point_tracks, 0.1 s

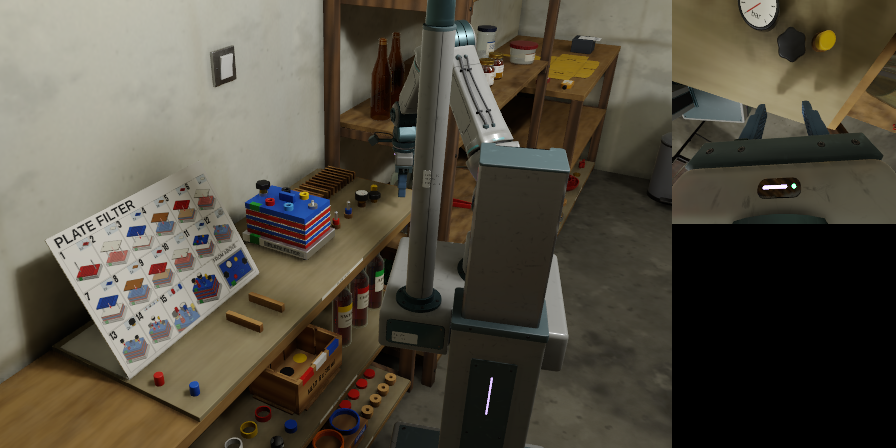R 190 -103 1790, -1 88 48, 7 -47 88, 51. Base. Camera 833, 0 -88 -48
0: (403.0, 148.7, 1.733)
1: (400.9, 192.8, 1.759)
2: (400.3, 182.5, 1.821)
base: (0.000, 0.000, 0.000)

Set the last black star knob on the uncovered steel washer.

0: (400.2, 145.8, 1.731)
1: (399.4, 190.0, 1.757)
2: (396.5, 179.7, 1.819)
